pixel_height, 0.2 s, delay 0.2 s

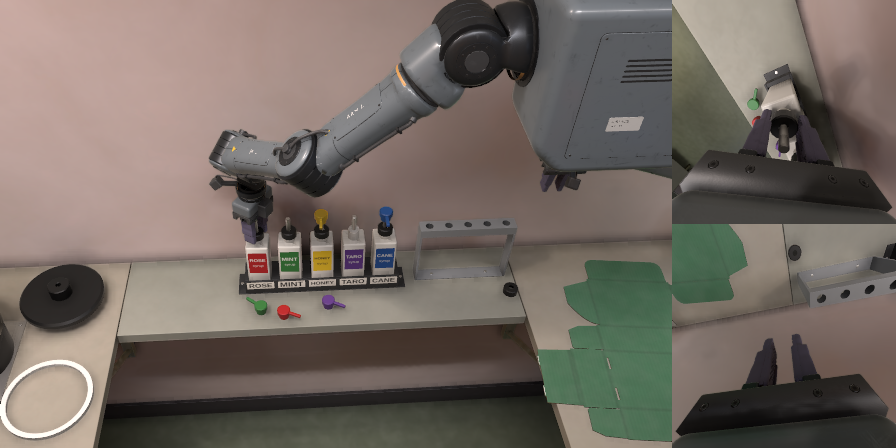R 512 1033 1191, -2 96 26, -100 -1 -7, 24. L -183 1148 1142, 0 100 0, 49 0 87, 36. Base. Camera 1336, 1 70 71, 100 -1 0

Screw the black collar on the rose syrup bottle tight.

R551183303 L255232188500545500490 B500500500
